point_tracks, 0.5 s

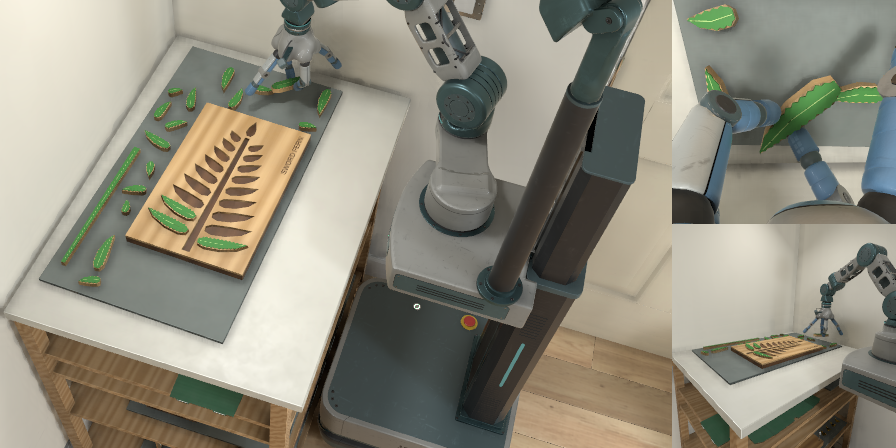R -98 -341 1990, -8 58 81, -46 -74 49, 17, tips 0 -17 157, 114 0 147, 0 19 158, -112 0 147. Base. Camera 1491, 8 -58 -81
0: (295.5, 39.6, 1.893)
1: (297.0, 83.5, 1.981)
2: (290.2, 73.1, 1.999)
3: (0.000, -0.017, 0.157)
4: (0.114, 0.000, 0.147)
5: (0.000, 0.019, 0.158)
6: (-0.112, 0.000, 0.147)
base: (0.000, 0.000, 0.000)

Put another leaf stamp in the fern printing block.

0: (282.8, 66.5, 1.833)
1: (282.7, 108.1, 1.924)
2: (279.6, 101.2, 1.936)
3: (0.000, -0.013, 0.156)
4: (0.117, 0.000, 0.145)
5: (0.000, 0.013, 0.155)
6: (-0.110, 0.000, 0.148)
